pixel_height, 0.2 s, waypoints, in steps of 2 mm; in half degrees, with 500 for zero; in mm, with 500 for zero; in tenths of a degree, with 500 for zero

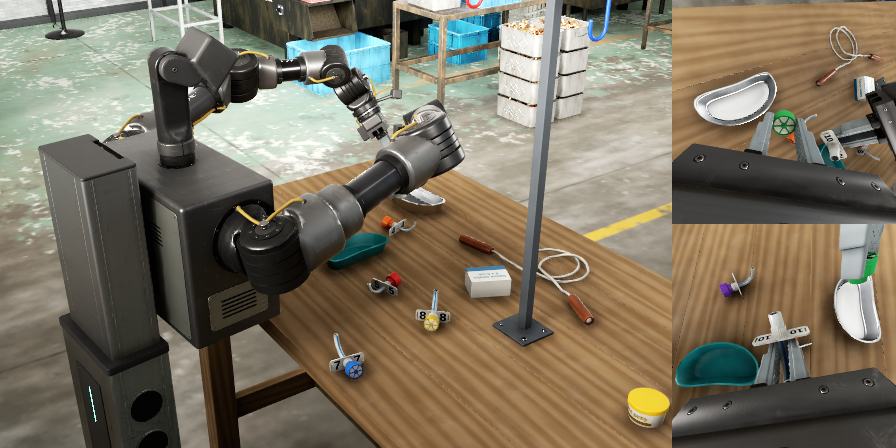R 119 831 1810, -36 81 45, 70 -9 71, 13. L 133 797 1938, 53 79 -30, -11 -29 -95, 29. Base. Camera 1749, -1 45 89, 100 2 0

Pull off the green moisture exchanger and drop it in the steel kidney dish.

R387196457494490488487 L403161465516489498472 B500500500
